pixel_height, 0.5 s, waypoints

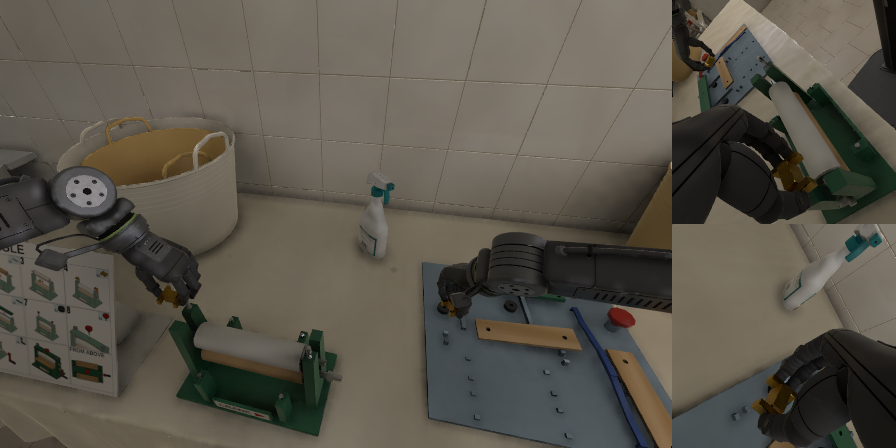R 223 478 342, 11 99 -11, -25 13 96, 29, tips 13 19 104, 18 61 106, 3 61 106, -11 55 103, -23 56 92. L -276 410 312, -16 99 4, -98 -17 15, 29, tips 13 -17 104, 17 -59 106, 3 -59 106, -10 -53 103, -23 -54 92. Base. Camera 662, 0 63 77, 100 0 0

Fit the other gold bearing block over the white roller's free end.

R399311211493450499485t500512498i500492499m500494499r500500500l500500500 L169295250500508502485t502487498i500508497m500505498r500499500l500500500 B500500500
